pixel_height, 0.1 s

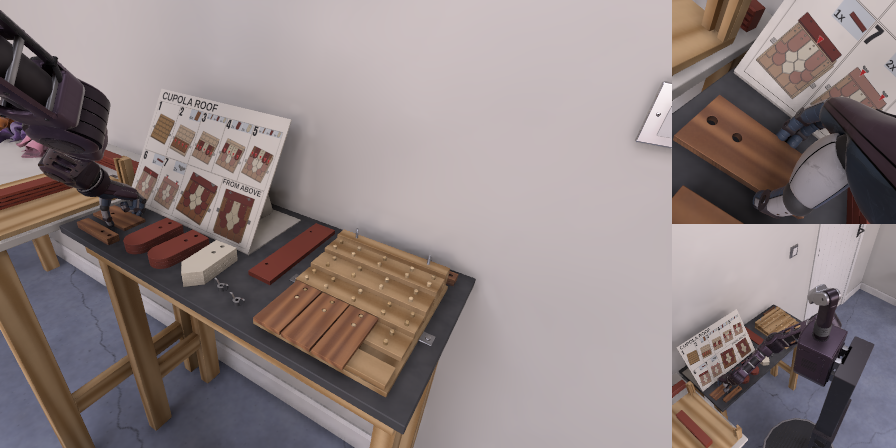R -476 463 780, -7 100 5, 53 -1 85, 51, tips 12 9 104, 20 71 105, 5 73 105, -9 34 52, -18 33 46. Base. Camera 475, 3 50 87, 100 -6 0

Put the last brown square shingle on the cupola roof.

R122217010499500501485t501511499i499491500m499494500r500500499l500500499 B500500500
